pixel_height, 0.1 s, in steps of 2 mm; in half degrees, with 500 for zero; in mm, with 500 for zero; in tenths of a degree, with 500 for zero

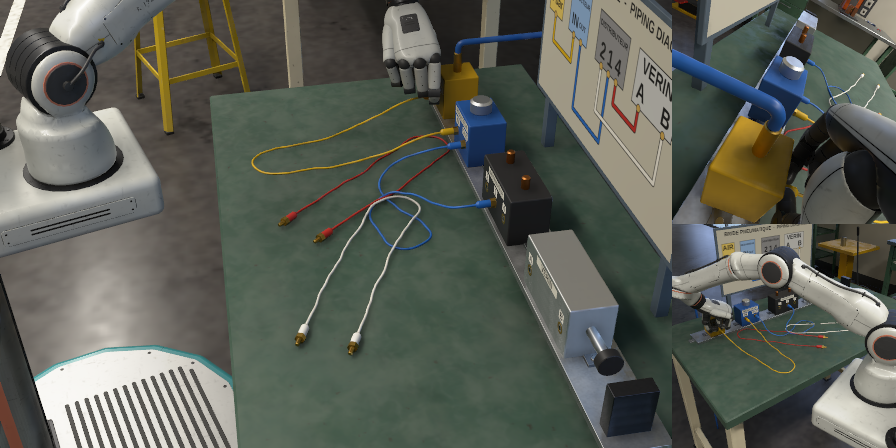R 160 886 1657, 16 99 1, 4 0 -100, 0, tips 21 54 154, 26 79 157, 9 64 89, -15 61 80, -31 60 72. Base. Camera 1778, -2 58 81, 100 4 0

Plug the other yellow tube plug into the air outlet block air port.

R430099445501498501501t506513493i503486493m500499500r500500500l501500500 B500500500
